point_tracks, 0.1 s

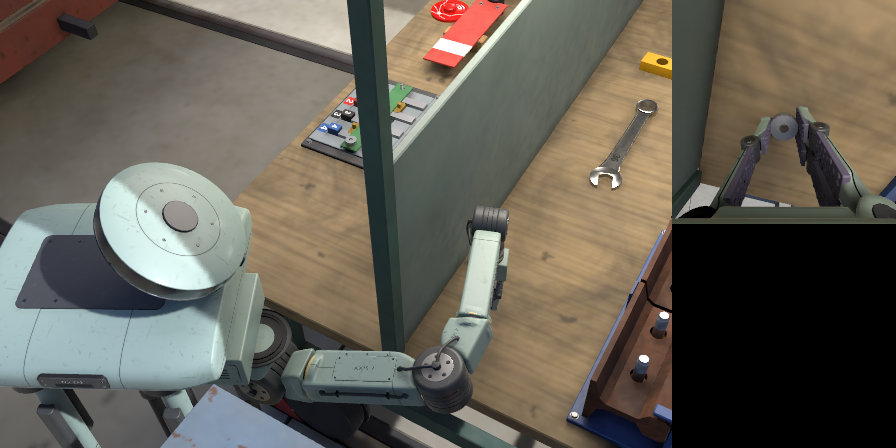R 340 165 1781, 10 67 73, 96 11 -24, 29. Base. Camera 1507, -10 -68 -73
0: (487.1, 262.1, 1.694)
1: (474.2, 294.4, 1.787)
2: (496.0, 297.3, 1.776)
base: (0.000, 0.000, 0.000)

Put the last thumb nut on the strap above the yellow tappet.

0: (497.6, 255.6, 1.647)
1: (490.2, 290.2, 1.737)
2: (499.6, 291.4, 1.732)
